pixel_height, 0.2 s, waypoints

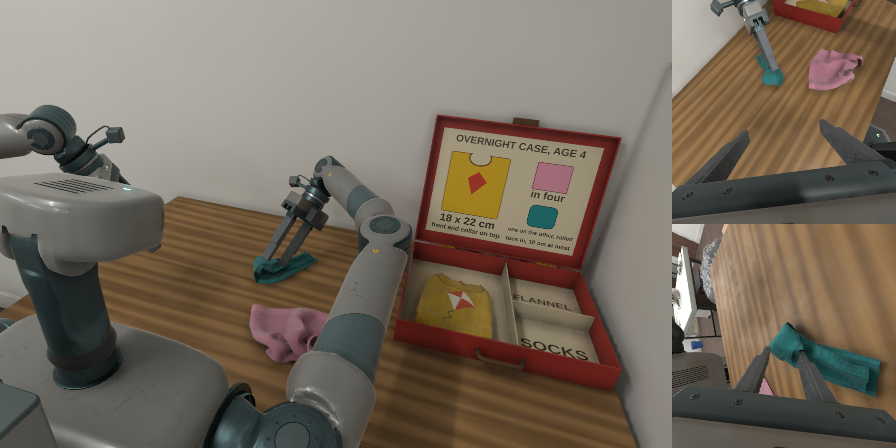R -115 599 903, -49 75 -45, 55 67 50, 50. L -361 461 782, 49 85 19, 38 -1 -93, 128. Base. Camera 651, 3 48 88, 100 -6 0

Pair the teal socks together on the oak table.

R274257053500500500500 L150228190500500500499 B500500500
